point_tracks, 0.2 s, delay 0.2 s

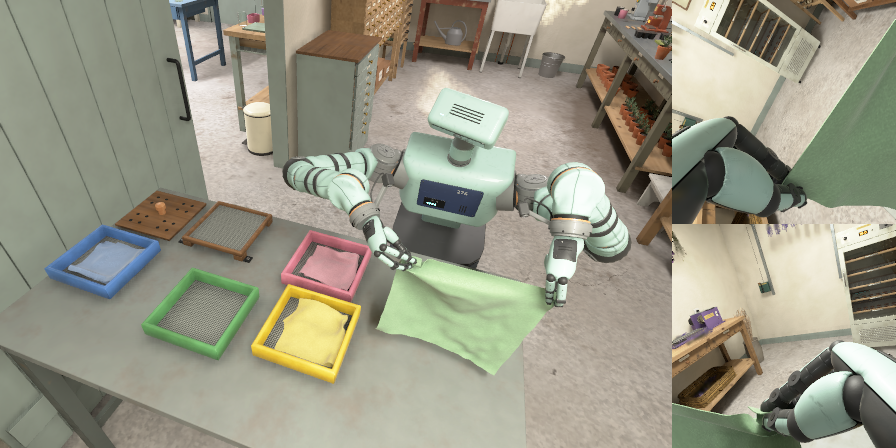R 145 73 765, 81 58 7, -32 55 -77, 0, tips 11 33 105, 19 39 104, 3 39 106. L 388 134 706, 13 85 51, 42 -51 75, 0, tips 11 -32 105, 16 -41 105, 2 -42 106. Base. Camera 858, 4 -77 -63
0: (359.3, 225.2, 0.756)
1: (409.9, 257.4, 0.773)
2: (408.1, 263.8, 0.757)
3: (0.011, 0.033, 0.105)
4: (0.019, 0.039, 0.104)
5: (0.003, 0.039, 0.106)
10: (561.0, 242.3, 0.645)
11: (550.2, 293.8, 0.714)
12: (550.1, 301.0, 0.699)
13: (0.011, -0.032, 0.105)
14: (0.016, -0.041, 0.105)
15: (0.002, -0.042, 0.106)
base: (0.000, 0.000, 0.000)

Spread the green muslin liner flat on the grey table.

0: (354.7, 236.9, 0.747)
1: (405.2, 270.7, 0.762)
2: (403.3, 277.3, 0.746)
3: (0.014, 0.049, 0.099)
4: (0.017, 0.032, 0.101)
5: (0.004, 0.033, 0.103)
10: (560.8, 258.5, 0.633)
11: (550.0, 309.6, 0.701)
12: (550.0, 317.3, 0.686)
13: (0.014, -0.050, 0.099)
14: (0.016, -0.030, 0.101)
15: (0.003, -0.036, 0.103)
